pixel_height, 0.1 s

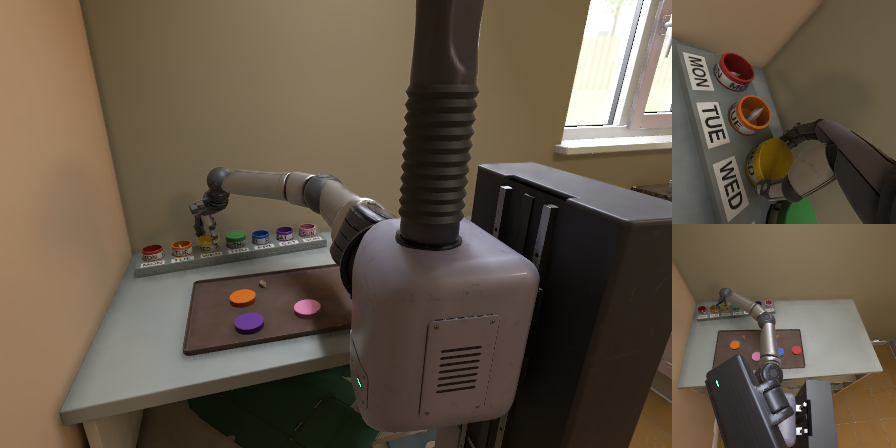R -361 405 973, 5 100 -1, -74 4 68, 52, tips 13 6 104, 20 70 105, 5 70 105, -8 36 47. Base. Camera 461, 0 35 94, 100 0 0

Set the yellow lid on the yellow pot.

R207237056500500500486t500503500i500499500m500499500r500500500 B500500500
